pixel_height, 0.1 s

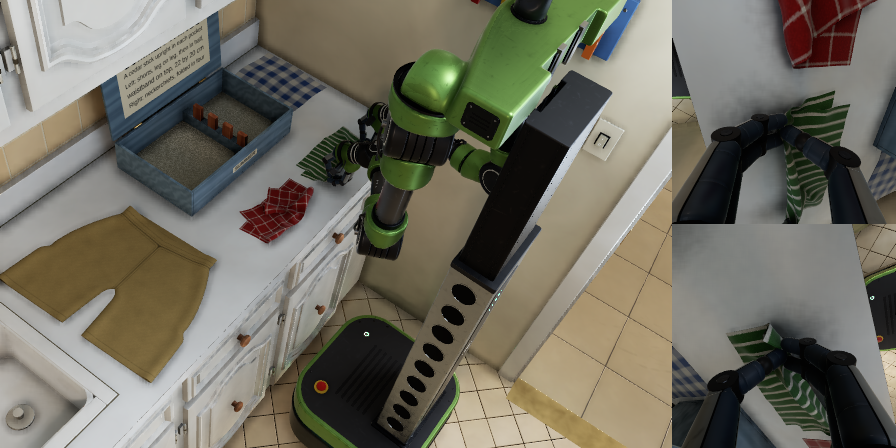R 320 1500 1587, -23 96 18, 54 28 -79, 0, tips 0 -5 142, 12 5 144, -12 6 144. L 221 1510 1426, -26 94 19, -74 -33 59, 0, tips 0 5 141, 12 -5 144, -12 -6 144. Base. Camera 1539, 12 77 63, 99 -15 0

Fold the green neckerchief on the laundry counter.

R365141034505502497500t500516491i500486493m500486493 L332177027502500503501t500485491i500512494m500513494
